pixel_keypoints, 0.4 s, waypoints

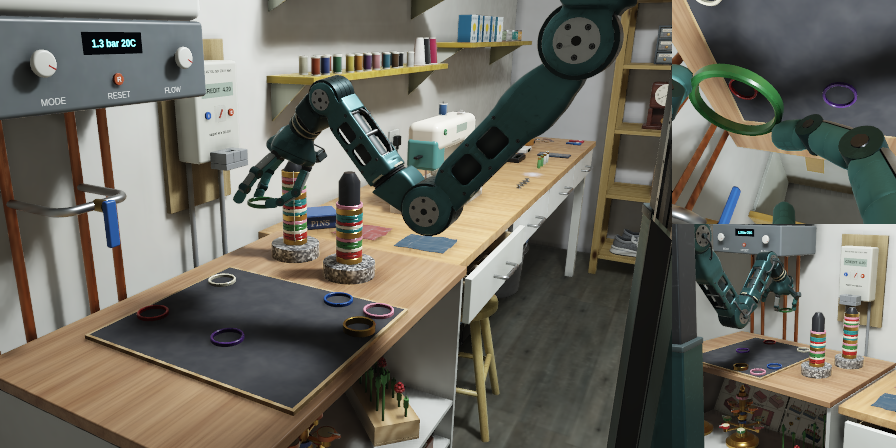R -129 -41 1165, -41 90 13, 38 30 -87, 86, tips 0 -70 153, 0 0 147, -73 42 153. Base. Camera 523, 0 -96 -30

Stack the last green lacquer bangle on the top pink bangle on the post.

R517341553488414555497430566t500515502i492496494m500500500 B500500500
